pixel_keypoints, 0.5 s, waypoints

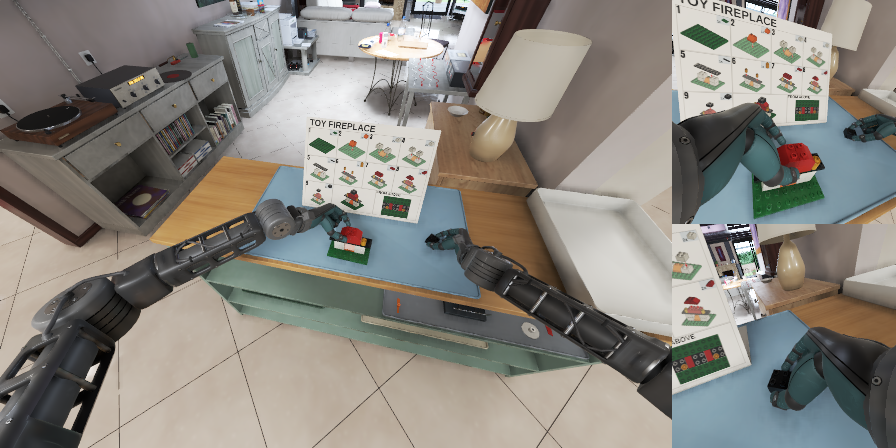R 318 50 716, -46 8 88, 74 -52 43, 23, tips 15 20 124, 15 71 125, 6 43 74, -10 40 66. L 27 20 660, 68 58 45, -24 75 -61, 26, tips 17 -18 124, 15 -75 125, 7 -43 67, -11 -42 59. Base. Camera 617, 0 -63 -78

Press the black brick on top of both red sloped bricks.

R632522511594525516597519503t501507500i501491499m500500500r500500500 L479471500506516504510501496t499499500i500501500m500500507r501501506 B500500500
